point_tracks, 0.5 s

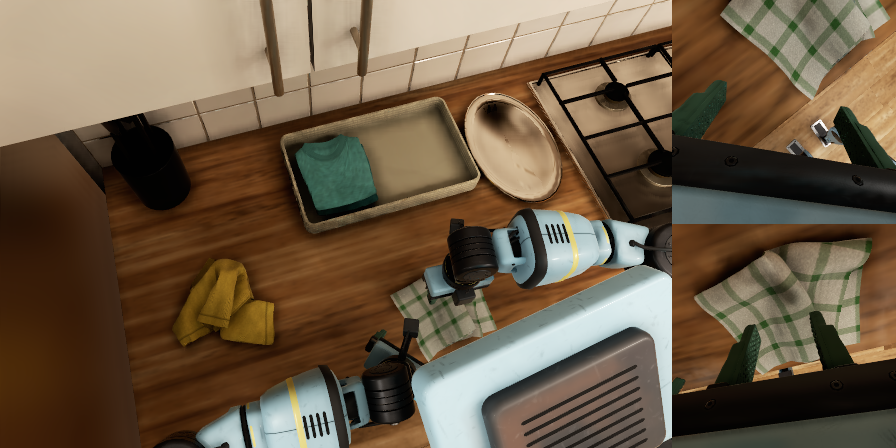R 215 136 1010, 0 43 90, 97 -21 10, 50. L 135 239 966, 28 -4 96, 84 49 -23, 108. Base. Camera 1944, 1 -42 -91
0: (459.2, 272.2, 0.901)
1: (428.5, 297.4, 1.006)
2: (463.0, 289.3, 1.013)
10: (397.2, 372.8, 0.851)
11: (438.5, 371.4, 0.951)
12: (378.1, 333.7, 0.980)
base: (0.000, 0.000, 0.000)

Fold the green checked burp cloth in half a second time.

0: (459.1, 273.4, 0.908)
1: (425.9, 298.9, 1.012)
2: (465.2, 289.8, 1.020)
10: (397.1, 372.9, 0.851)
11: (438.5, 371.5, 0.951)
12: (378.0, 333.8, 0.980)
